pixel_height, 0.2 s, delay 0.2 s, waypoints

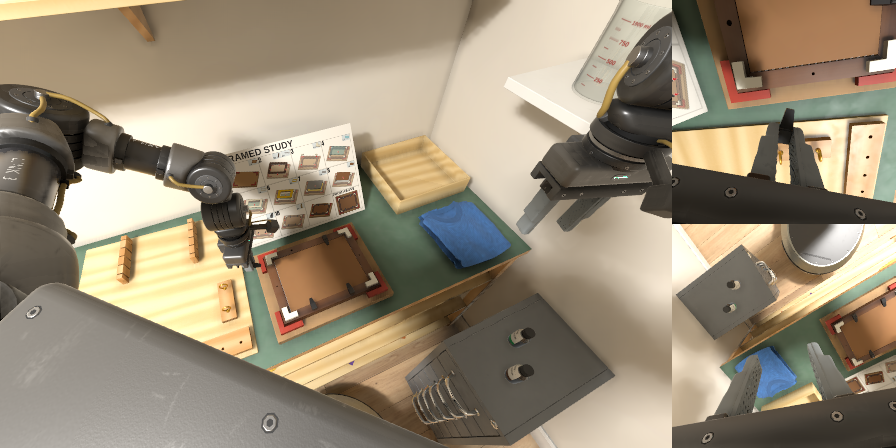R 296 307 243, 0 100 0, -100 0 -8, 50. L -227 642 369, 0 100 0, 5 0 -100, 13. Base. Head 20 52. Camera 769, 0 79 62, 100 0 0

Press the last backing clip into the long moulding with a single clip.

R547221462500500500500 L262248123500568500487 B500500500 E500500
